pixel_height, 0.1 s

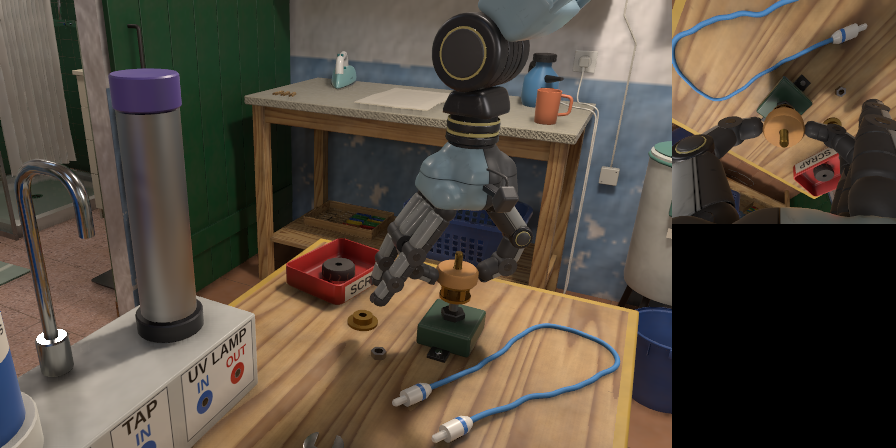R 159 341 658, 0 100 0, -98 0 -18, 51, tips 0 -38 160, 30 108 170, 0 36 160, -30 94 177. Camera 429, 1 38 93, 100 -2 0

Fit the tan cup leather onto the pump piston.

R457257115500500500505t500497506i500500500m500503506r500500500
